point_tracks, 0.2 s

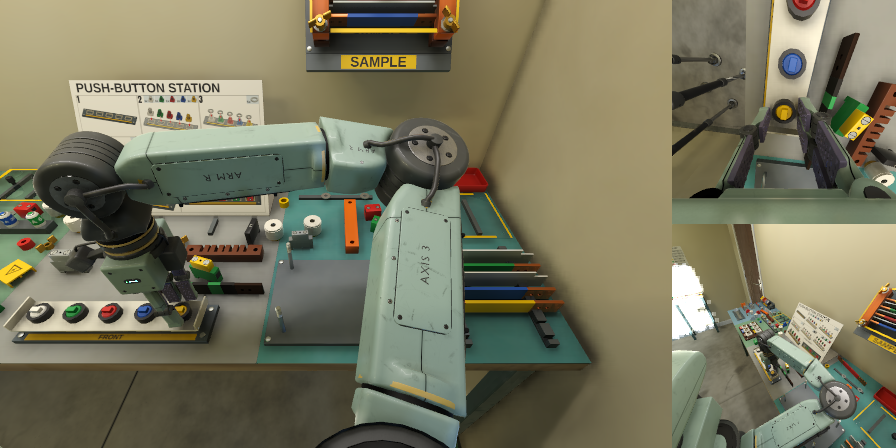R -253 129 473, 0 73 68, -15 -68 72, 35. Base. Camera 483, 0 -73 -69
0: (142.7, 254.3, 0.391)
1: (171.5, 319.6, 0.454)
2: (179.7, 289.5, 0.493)
base: (0.000, 0.000, 0.000)

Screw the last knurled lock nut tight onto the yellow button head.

0: (140.7, 251.7, 0.388)
1: (179.8, 314.8, 0.454)
2: (169.7, 290.5, 0.486)
